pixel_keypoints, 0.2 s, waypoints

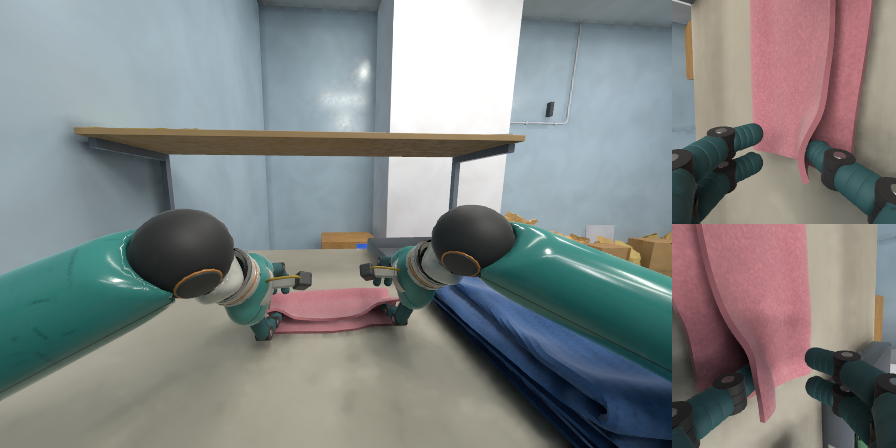R 94 132 426, -18 49 85, -4 -87 49, 30, tips 0 -24 146, 12 23 146, -12 23 146. L -103 136 389, 9 48 87, 3 87 -49, 30, tips 0 24 146, 12 -23 147, -12 -23 146. Base. Head -6 9. Camera 236, 0 -99 -15

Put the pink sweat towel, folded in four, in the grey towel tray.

R578568502550622497546577504t500499499i500501500m500500500 L410587501439639496442589503t500500499i500499500m500500500 B501500500 E496500
